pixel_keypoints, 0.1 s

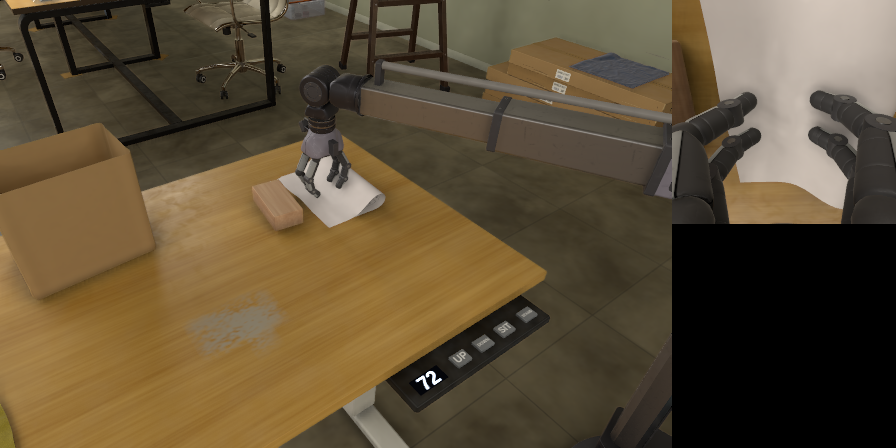R -29 -95 1211, 1 79 62, 82 -36 45, 45, tips 19 -31 146, 18 30 146, -18 31 146, -18 -31 146. Camera 1515, 1 -79 -61

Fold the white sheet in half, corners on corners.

R483374497475447499499431500t500500500i500500500m500500500r500500500
